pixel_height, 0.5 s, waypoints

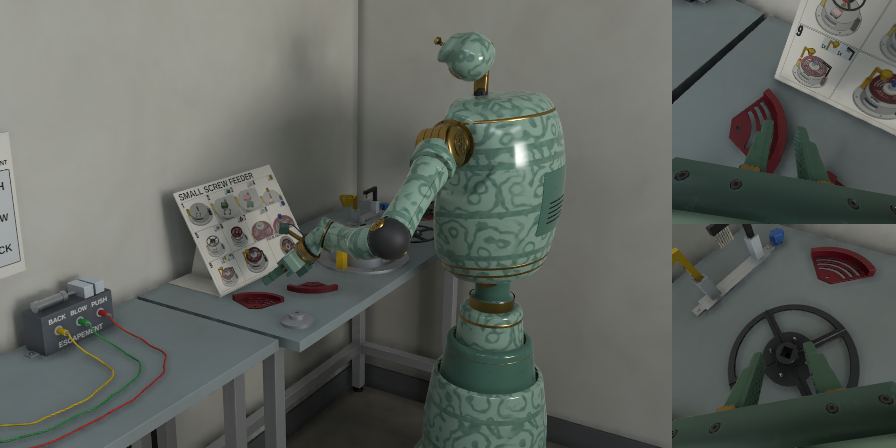R 250 719 2439, -21 69 70, 96 0 29, 46. L -174 722 1888, -73 64 23, 29 -1 96, 26. Base. Camera 784, 0 29 96, 100 0 0

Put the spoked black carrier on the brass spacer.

R409222039500499501500 L269277061500500500500 B500500500
